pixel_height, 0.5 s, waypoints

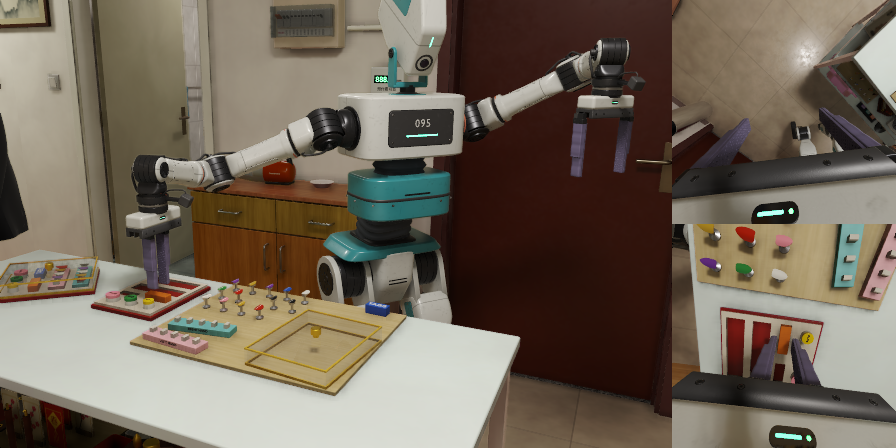R -405 476 1321, 0 100 0, -42 0 -91, 27. L 604 225 1388, 0 100 0, -90 0 -44, 128. Base. Camera 538, 0 25 97, 100 0 0

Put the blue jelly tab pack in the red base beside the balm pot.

R206264107500502500507 L598168313
